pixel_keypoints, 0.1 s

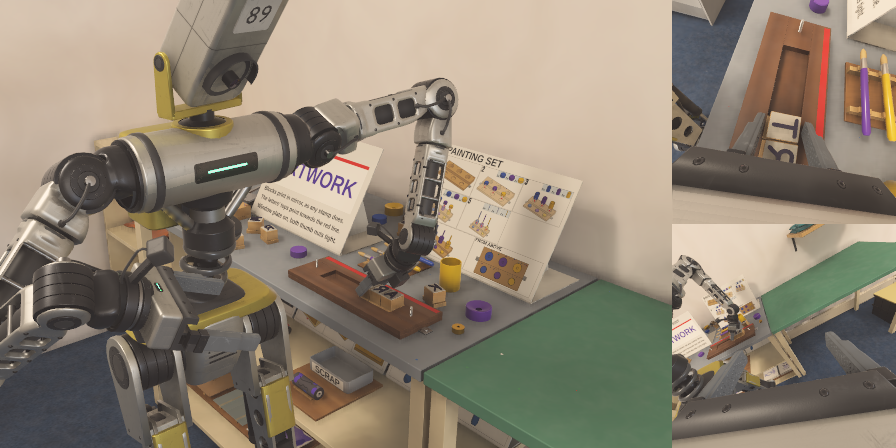R -133 112 902, 77 17 62, 48 49 -73, 110. L 80 142 1631, -42 53 74, 77 -23 60, 52. Base. Camera 1579, 0 -93 -37

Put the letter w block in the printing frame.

R305617500 L559546498545579498522592498 B500500500
